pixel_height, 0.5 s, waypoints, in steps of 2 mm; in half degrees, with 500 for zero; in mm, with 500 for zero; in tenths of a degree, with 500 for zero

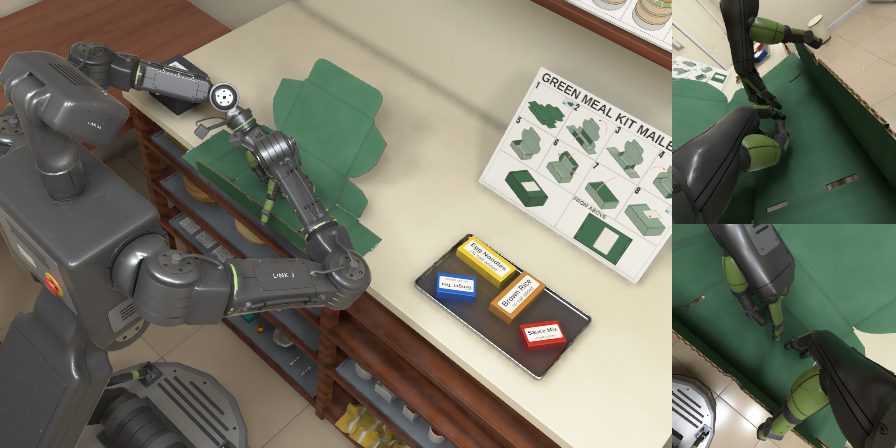R -67 1199 1062, -16 95 -26, 51 30 81, 96, tips 14 -18 120, 21 106 124, 4 117 122, -12 107 121, -28 104 102. L -104 1236 1177, 14 98 -12, -78 18 60, 0, tips 33 -78 95, 29 -110 121, 5 -41 64, -10 -38 59, -22 -38 55. Base. Camera 2084, 3 76 65, 100 -5 0

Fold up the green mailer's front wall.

R279212439496499503500t500506502i500500500m501477505r500500501l500500500 L265185418503502504500t500500500i500520505m500500500r500500500l500500500 B500500500
